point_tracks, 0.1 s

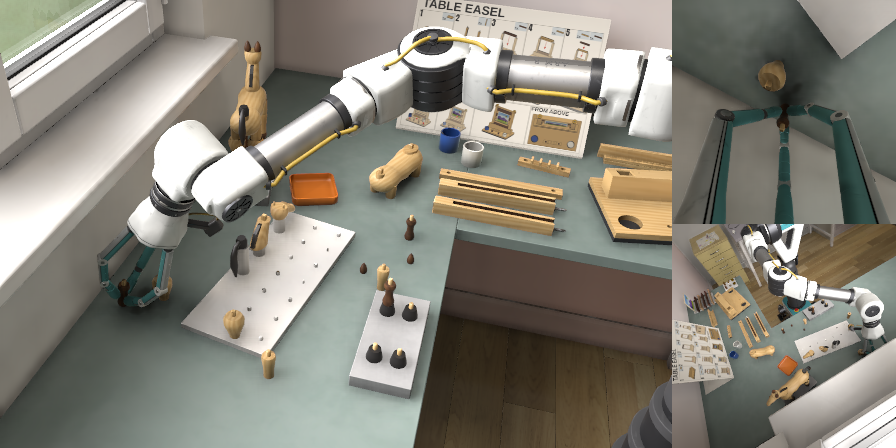R -329 108 1096, -48 68 56, -18 55 -82, 9, tips 0 -10 198, 10 6 199, -9 6 199. Base. Camera 1535, 5 -80 -60
0: (148.9, 240.9, 1.029)
1: (127.5, 286.3, 1.108)
2: (119.8, 297.9, 1.084)
3: (0.000, -0.010, 0.198)
4: (0.010, 0.006, 0.199)
5: (-0.009, 0.006, 0.199)
base: (0.000, 0.000, 0.000)

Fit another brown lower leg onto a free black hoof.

0: (176.3, 229.2, 0.999)
1: (155.3, 276.8, 1.080)
2: (146.6, 288.2, 1.057)
3: (0.000, 0.005, 0.192)
4: (-0.011, -0.007, 0.189)
5: (0.011, -0.007, 0.189)
